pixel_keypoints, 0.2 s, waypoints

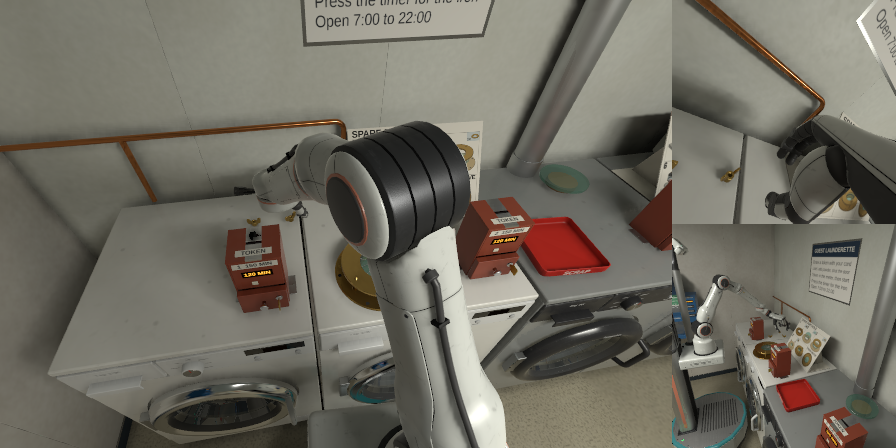R -84 -69 935, 11 47 87, 23 -87 44, 60, tips 21 26 177, 34 107 178, 9 107 178, -14 58 94, -30 55 85. Base. Head -6 46. Camera 1587, 0 -70 -72

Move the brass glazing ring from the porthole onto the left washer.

R467435486469489489486453483t500500500r500500500l500500500 B500500500
